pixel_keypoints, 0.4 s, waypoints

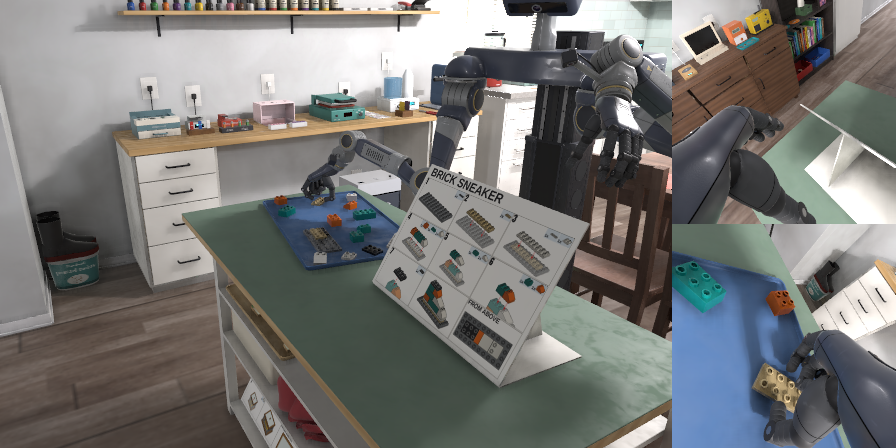R -55 -74 1753, 1 93 36, -92 -13 36, 22, tips 17 21 107, 17 73 108, 7 44 75, -9 40 66, -22 39 60. L 452 -98 951, -36 89 27, -8 -31 95, 96, tips 15 12 123, 21 -106 124, 4 -106 125, -13 -107 122, -28 -104 102. Base. Camera 569, -1 -93 -36

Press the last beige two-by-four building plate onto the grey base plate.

R482415501489468500476466502t499500500i500500500m500500500r500500500l500500500 L782322500733407500767428500 B500500500
